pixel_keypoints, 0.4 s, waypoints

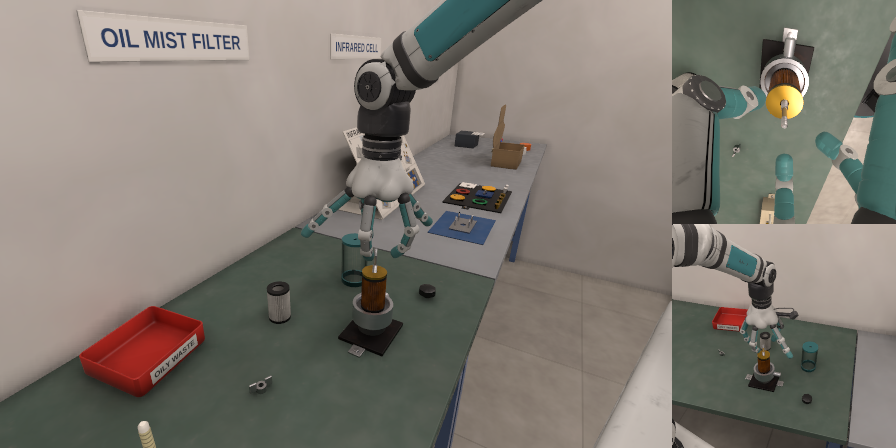R 68 31 652, -1 91 41, 24 40 -89, 61, tips 0 -38 146, 112 -36 130, 23 32 146, -23 32 146, -113 -36 129. Base. Camera 483, 1 -91 -40

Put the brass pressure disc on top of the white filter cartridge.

R541471536529549534547585532t500500500i502500498m500501501r500500500l500500500 B500500500
